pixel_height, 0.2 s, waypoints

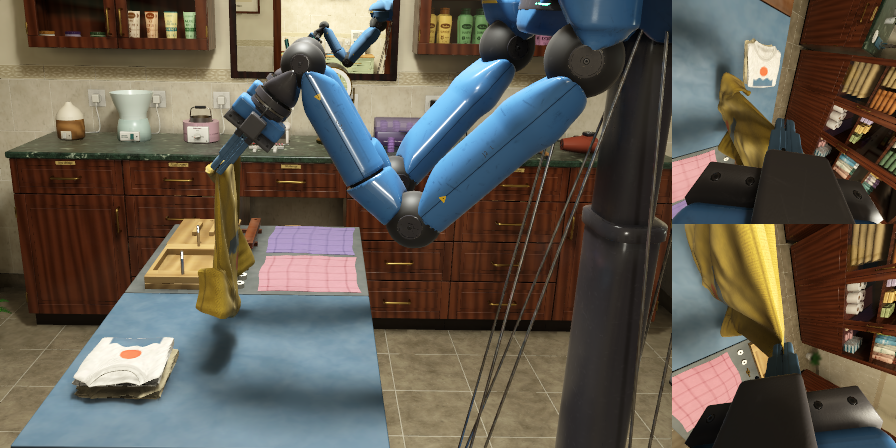R -200 250 1370, -64 77 -1, -77 -64 -2, 3. L -196 250 1141, -64 77 -1, -77 -64 -2, 2. Base. Camera 644, 1 30 95, 100 -2 0

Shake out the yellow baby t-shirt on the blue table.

R236140393499501500497 L220164393499500501498 B500500500
